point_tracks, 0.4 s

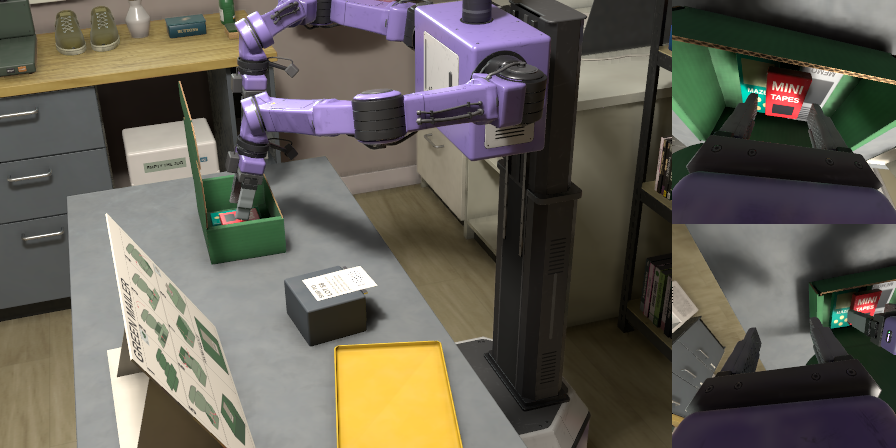R -194 -226 2052, -8 90 43, 25 44 -86, 70. L -205 -39 1927, -24 89 40, 24 45 -86, 70. Base. Camera 923, -5 -88 -47
0: (251.8, 71.9, 2.000)
1: (246.2, 116.6, 2.090)
2: (252.9, 130.3, 2.013)
10: (250.2, 153.0, 1.879)
11: (242.0, 214.0, 1.888)
12: (235.8, 195.7, 1.966)
base: (0.000, 0.000, 0.000)

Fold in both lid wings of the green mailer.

0: (251.8, 69.0, 1.991)
1: (238.1, 114.6, 2.072)
2: (249.2, 127.5, 1.998)
10: (251.4, 119.5, 1.824)
11: (241.0, 182.3, 1.833)
12: (236.1, 164.4, 1.911)
